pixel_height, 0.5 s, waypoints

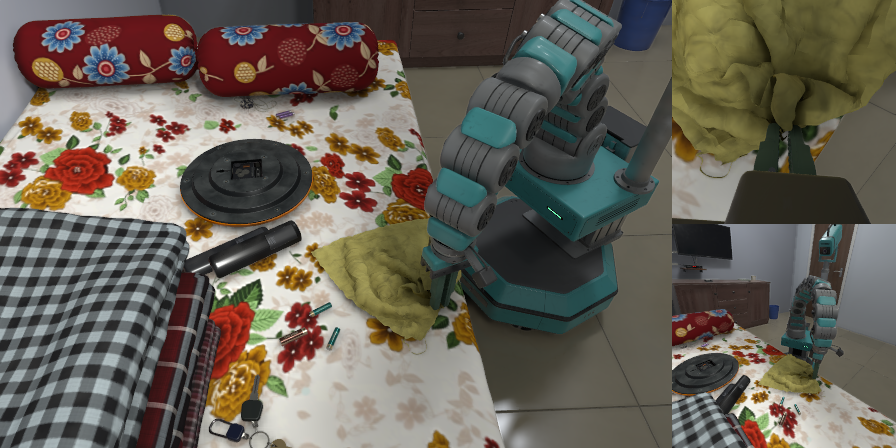R 178 748 564, 1 100 1, 93 -1 38, 8. Camera 771, -1 70 71, 100 1 0

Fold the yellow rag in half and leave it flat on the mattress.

R439298027500500500516
